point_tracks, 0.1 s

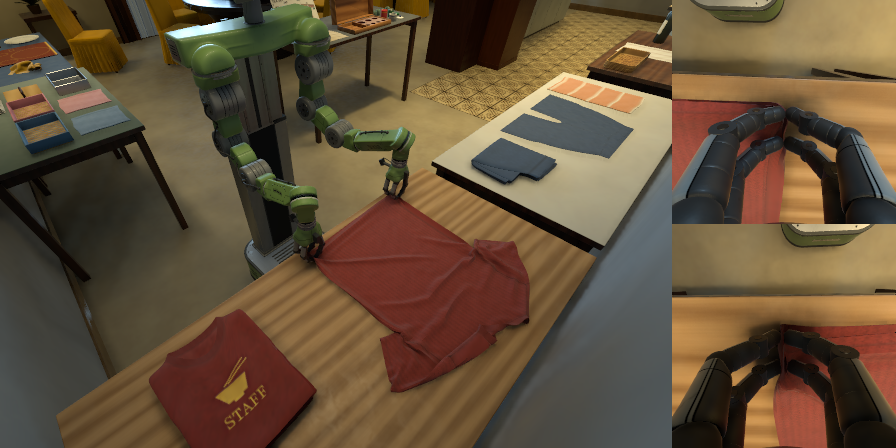R -90 106 1121, 1 70 71, 72 -50 48, 1, tips 18 -10 145, 18 7 144, -18 10 145, -18 -8 145. L 242 -124 1338, 1 70 71, 72 -50 48, 0, tips 18 8 144, 18 -7 143, -18 -8 144, -18 8 144. Base. Camera 1694, -2 -70 -71
0: (306.5, 229.8, 1.035)
1: (306.9, 255.1, 1.116)
2: (311.4, 251.9, 1.126)
3: (0.018, -0.010, 0.145)
4: (0.018, 0.007, 0.144)
5: (-0.018, 0.010, 0.145)
6: (-0.018, -0.008, 0.145)
10: (396.9, 169.4, 1.253)
11: (394.9, 192.1, 1.343)
12: (391.8, 194.3, 1.333)
13: (0.018, 0.008, 0.144)
14: (0.018, -0.007, 0.143)
15: (-0.018, -0.008, 0.144)
16: (-0.018, 0.008, 0.144)
base: (0.000, 0.000, 0.000)

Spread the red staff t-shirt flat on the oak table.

0: (305.8, 230.5, 1.034)
1: (304.2, 257.2, 1.110)
2: (312.6, 251.3, 1.128)
3: (0.018, -0.018, 0.147)
4: (0.018, 0.019, 0.147)
5: (-0.018, 0.018, 0.147)
6: (-0.018, -0.019, 0.147)
10: (397.0, 169.5, 1.253)
11: (395.1, 192.1, 1.343)
12: (392.0, 194.3, 1.334)
13: (0.018, -0.017, 0.128)
14: (0.018, 0.028, 0.119)
15: (-0.018, 0.030, 0.118)
16: (-0.018, -0.030, 0.117)
